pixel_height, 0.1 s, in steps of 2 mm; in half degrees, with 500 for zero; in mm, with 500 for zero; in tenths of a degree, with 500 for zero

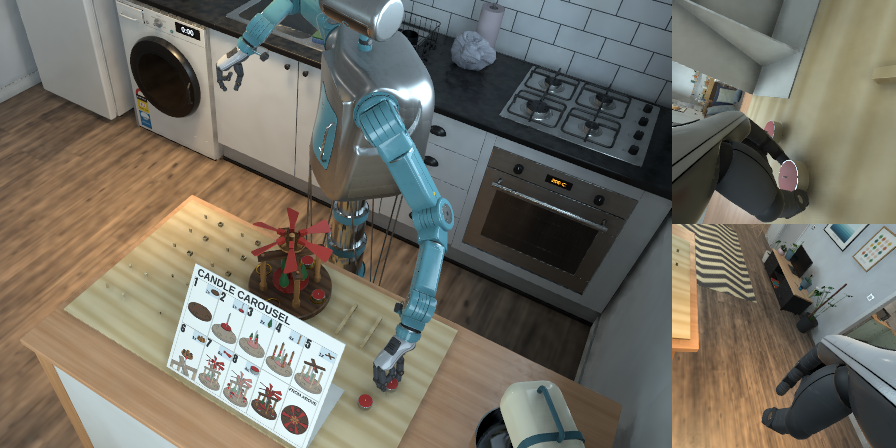R -266 1063 1678, 0 100 1, -98 1 -22, 10, tips 15 29 125, 15 65 125, 7 44 74. L 245 1339 778, 21 94 -27, 80 -1 60, 20, tips 15 -23 124, 15 -72 125, 7 -44 71. Base. Camera 2264, 5 70 71, 100 -8 0

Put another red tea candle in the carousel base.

R229086601t500500500i500500500m500500500 L390381464500500500485t500492499i501508499m500500497 B500500500
